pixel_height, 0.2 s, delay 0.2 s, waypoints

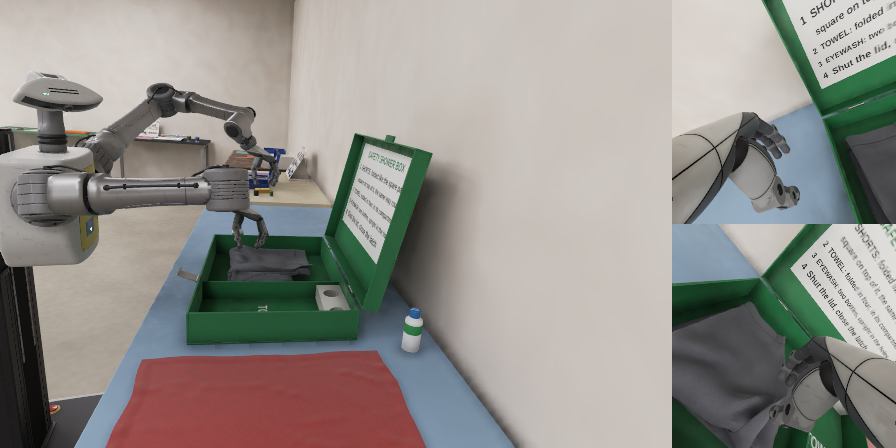R -252 429 1240, 4 98 -20, 96 1 26, 37, tips 14 24 134, 25 77 135, 7 77 135, -11 77 132. L -254 273 1527, 0 100 -1, -86 0 -51, 49, tips 13 -18 134, 25 -83 135, 7 -84 135, -12 -84 131. Base. Camera 557, 2 26 96, 100 -8 0

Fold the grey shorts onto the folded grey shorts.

R245253088500500500493t501507498i500497500m500497500r500498500 L264182283500500500499t500500500i500502500m500500500r500500500 B500500500
